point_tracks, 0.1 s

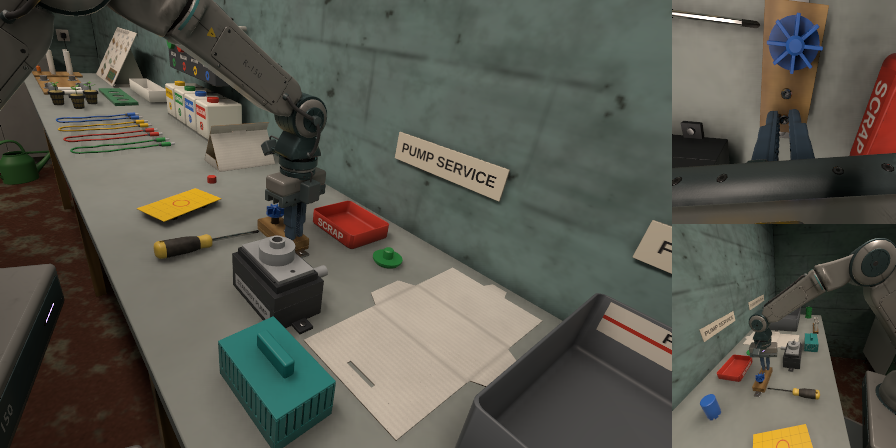R -82 14 743, -10 88 46, 65 -29 70, 9. Base. Camera 400, 10 -88 -46
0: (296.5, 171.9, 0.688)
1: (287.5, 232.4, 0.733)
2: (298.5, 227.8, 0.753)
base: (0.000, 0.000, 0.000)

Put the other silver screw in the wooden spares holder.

0: (296.6, 173.3, 0.688)
1: (289.4, 233.0, 0.736)
2: (297.0, 229.8, 0.751)
